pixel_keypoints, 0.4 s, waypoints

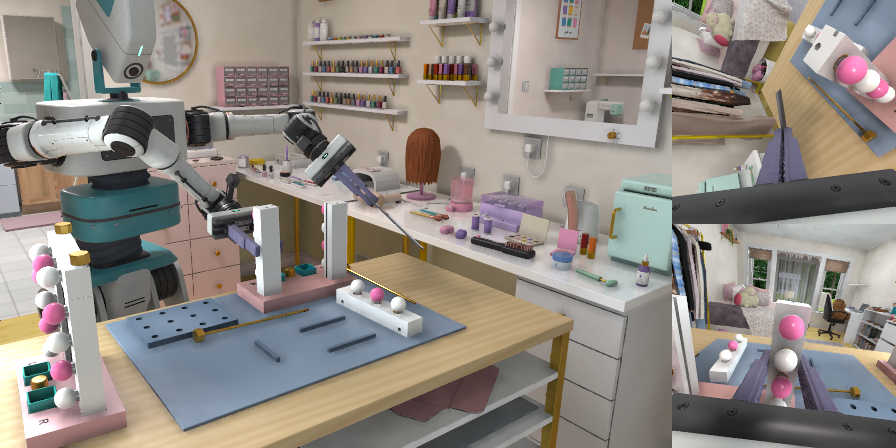R -145 49 1210, 56 37 -74, -82 16 -55, 43. L 85 -58 1376, 70 69 -22, -68 72 9, 3. Base. Camera 503, 1 -96 -27

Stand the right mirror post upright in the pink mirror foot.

R406503500442532498420538503 L499413500532466500536458500
